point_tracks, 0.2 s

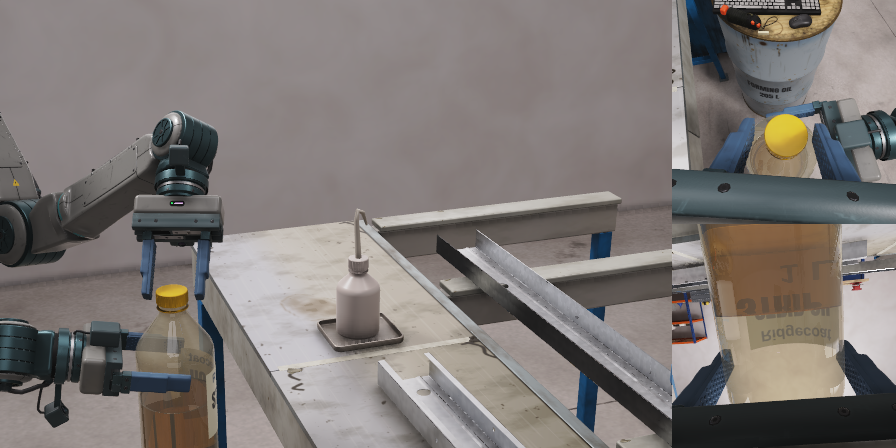R -203 178 1433, 96 10 25, -20 -34 92, 97. L -203 81 1400, -1 91 -42, -100 -1 1, 54. Camera 1771, 0 -94 -34
0: (80.8, 356.3, 1.403)
1: (180.1, 383.9, 1.379)
2: (173.3, 342.6, 1.487)
10: (179.4, 201.3, 1.450)
11: (142.9, 287.3, 1.400)
12: (202.3, 287.9, 1.399)

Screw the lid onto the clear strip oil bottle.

0: (79.9, 355.0, 1.403)
1: (178.9, 380.2, 1.383)
2: (172.7, 342.7, 1.482)
10: (178.5, 200.1, 1.450)
11: (158.0, 286.2, 1.400)
12: (185.4, 286.5, 1.400)
